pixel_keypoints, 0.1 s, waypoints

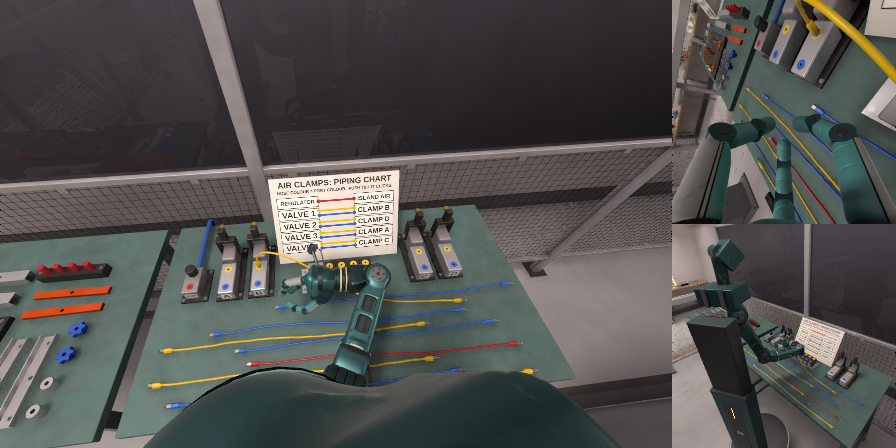R -127 194 731, -79 39 47, 61 49 62, 25, tips 0 -21 152, 18 10 152, -19 11 153. Base. Head -34 51. Camera 830, 0 -63 -78

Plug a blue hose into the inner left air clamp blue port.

R486596548450610550459616541t500500499i500500500m499500500 B500500500 E503500
